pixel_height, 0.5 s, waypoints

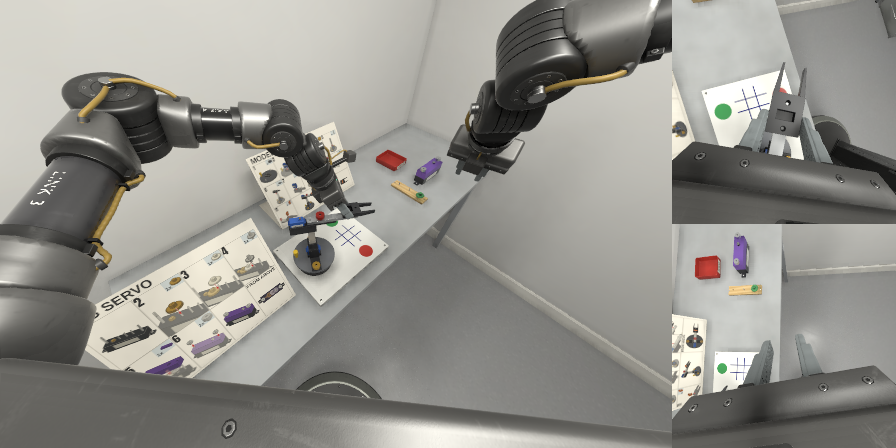R 309 320 425, 29 87 41, 81 0 -58, 32. L 29 463 446, 47 88 8, 22 -3 -97, 43. Base. Head 5 50. Camera 725, 0 77 64, 100 0 0

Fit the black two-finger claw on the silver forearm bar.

R469171405500500500500 L345209256500500500490 B500500500
